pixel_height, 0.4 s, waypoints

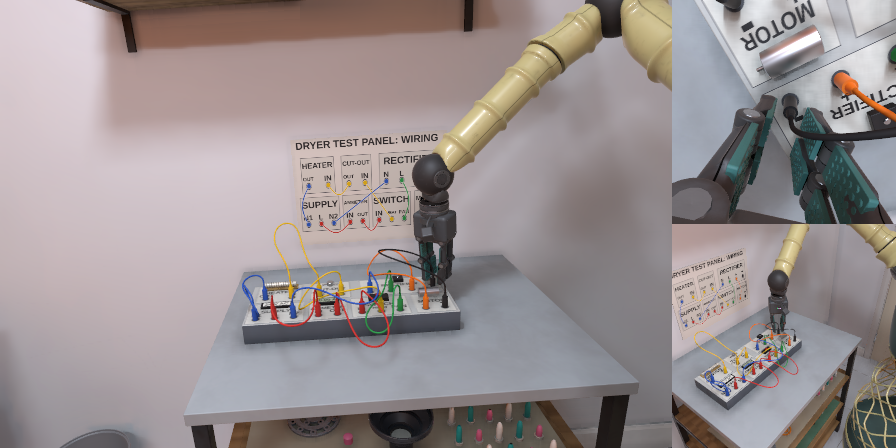R 207 418 920, 6 100 8, -76 0 66, 25. Camera 499, -2 30 95, 100 6 0

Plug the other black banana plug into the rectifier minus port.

R437253122497502502509
